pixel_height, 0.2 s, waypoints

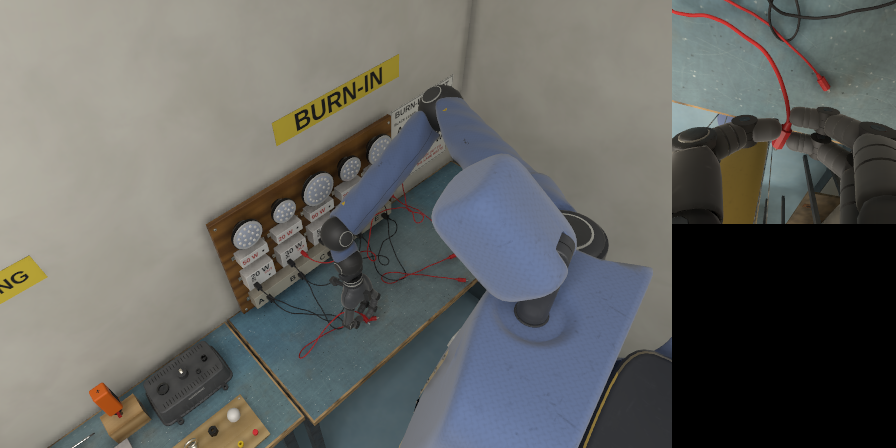R -25 1293 802, 10 99 -6, 58 -1 81, 5, tips 0 -14 157, 15 14 159, -15 13 160. Base. Camera 1424, -6 73 68, 100 8 0

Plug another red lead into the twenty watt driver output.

R355315144501531499495t500511494i500494497m500488494 B500500500
